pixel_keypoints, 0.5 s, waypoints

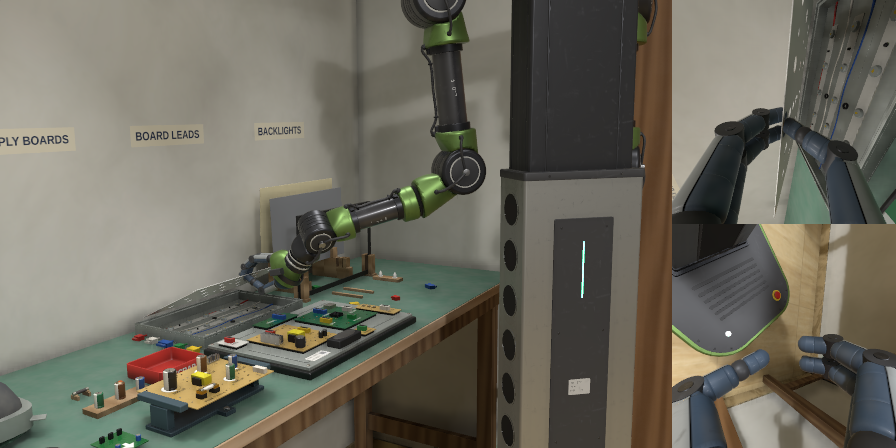R 582 402 1717, -65 74 14, -72 -67 18, 28, tips 0 -23 129, 12 22 131, -12 22 131. L -209 121 1642, -81 15 56, 20 98 2, 0, tips 0 6 143, 12 -5 146, -12 -5 146. Base. Camera 1267, -2 -99 -15

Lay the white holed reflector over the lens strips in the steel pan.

R765687500739751500722727500t500500500i500500500m500500500 L450587507412601506410589506t500477486i500523487m500525485 B500500500
